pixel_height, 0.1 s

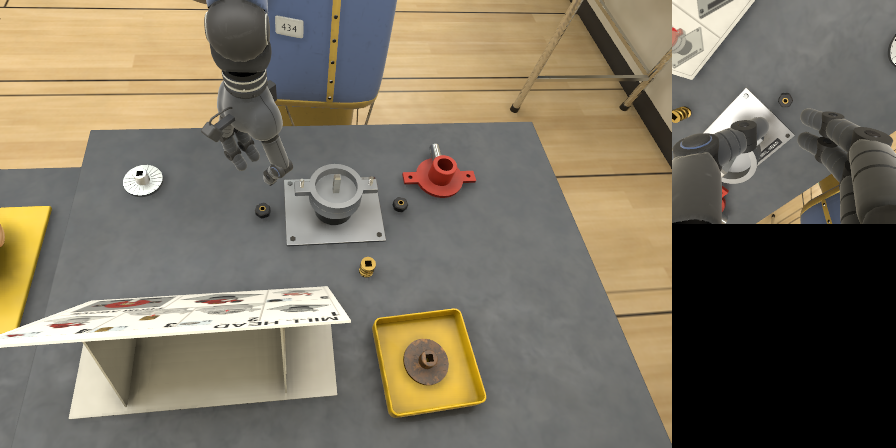R -91 606 471, 1 100 -2, -75 2 66, 35, tips 0 -29 177, 15 28 178, -15 28 178. Base. Camera 763, 6 86 51, 100 -7 0

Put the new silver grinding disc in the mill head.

R228155157501500501501t500499500i500500500m500501500 B500500500
